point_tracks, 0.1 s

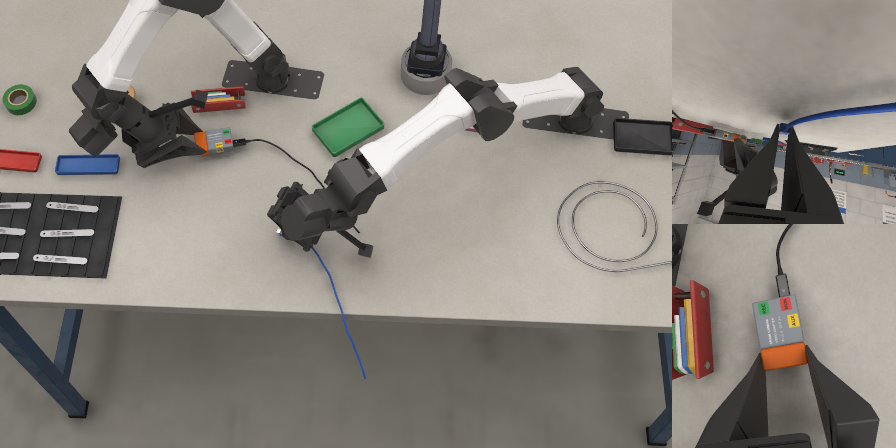R -260 -158 1781, 48 37 79, 20 84 -51, 44. L -83 18 1694, -65 6 76, -41 81 -41, 11. Camera 1513, -4 -48 -88
0: (158.0, 110.1, 1.686)
1: (195.9, 126.4, 1.797)
2: (200.0, 153.2, 1.764)
10: (332.2, 229.4, 1.603)
11: (285.3, 239.8, 1.687)
12: (292.6, 225.9, 1.700)

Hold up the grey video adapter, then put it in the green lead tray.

0: (170.1, 102.1, 1.664)
1: (206.3, 121.5, 1.775)
2: (211.7, 143.5, 1.746)
10: (343.2, 217.6, 1.580)
11: (296.6, 226.9, 1.667)
12: (301.7, 217.6, 1.676)
